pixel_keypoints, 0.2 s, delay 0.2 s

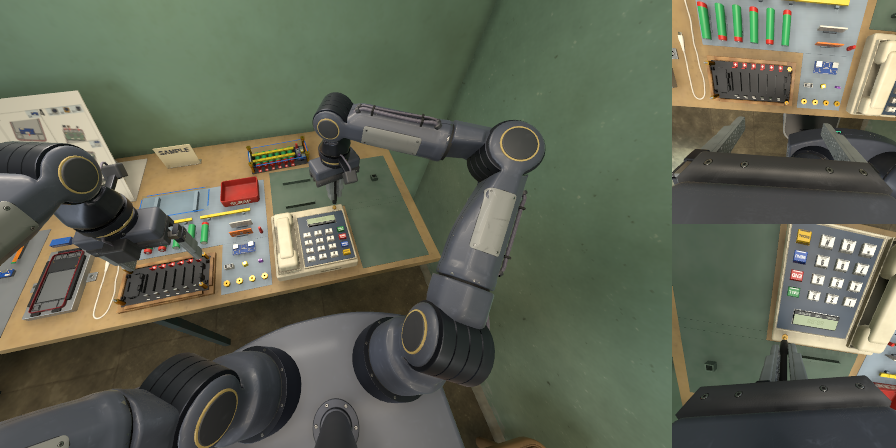R -3 -81 660, 0 55 84, -89 38 -25, 12. L -326 64 468, 0 54 84, 98 -17 11, 110. Base. Head -12 57. Camera 607, 0 -54 -84

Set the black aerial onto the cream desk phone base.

R497405505501453503493457506 L281498500363540500291559500
